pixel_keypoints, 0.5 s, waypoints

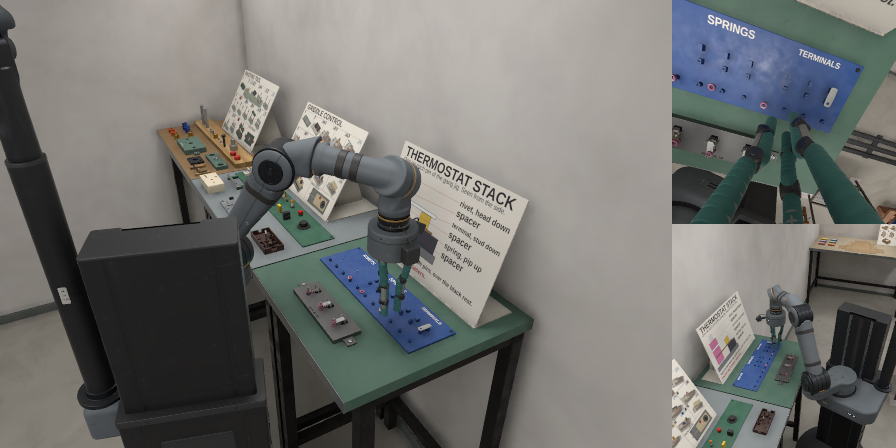R 113 175 1046, 0 88 48, 100 1 -2, 22. Base. Camera 713, -1 -88 -48

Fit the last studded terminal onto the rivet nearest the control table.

R583567474569633485589643468 B500500500
